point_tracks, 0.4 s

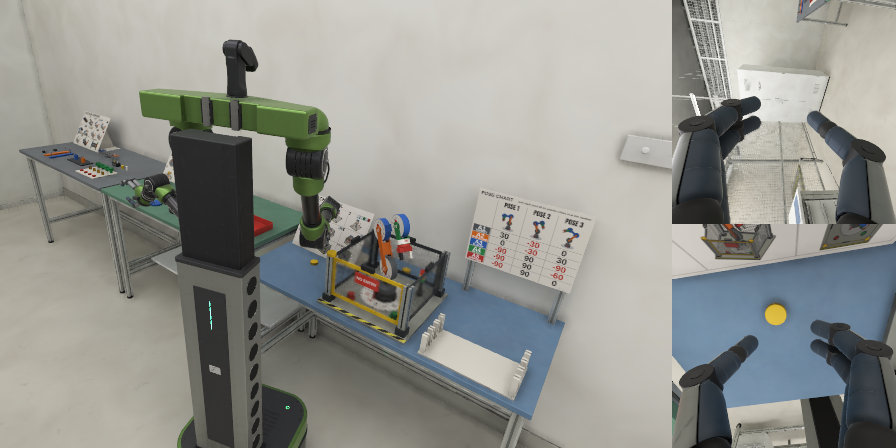R -92 100 2049, -6 92 40, 76 30 -58, 56, tips 0 -37 146, 12 36 147, -12 36 147. L -906 -141 1784, -85 -20 49, 0 93 38, 49, tips 0 34 146, 12 -33 146, -12 -32 146. Base. Camera 1842, 6 -91 -41
0: (317.5, 221.0, 2.001)
1: (311.0, 240.6, 2.071)
2: (322.2, 245.6, 2.027)
3: (0.000, -0.037, 0.146)
4: (0.012, 0.036, 0.147)
5: (-0.012, 0.036, 0.147)
10: (143.3, 195.2, 1.725)
11: (127.9, 198.1, 1.797)
12: (124.8, 182.8, 1.771)
13: (0.000, 0.034, 0.146)
14: (0.012, -0.033, 0.146)
15: (-0.012, -0.032, 0.146)
base: (0.000, 0.000, 0.000)

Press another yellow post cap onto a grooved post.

0: (315.2, 227.7, 2.023)
1: (308.3, 246.8, 2.092)
2: (320.1, 251.8, 2.052)
10: (143.4, 195.2, 1.725)
11: (127.9, 198.1, 1.797)
12: (124.8, 182.8, 1.771)
13: (0.000, 0.034, 0.145)
15: (-0.012, -0.033, 0.146)
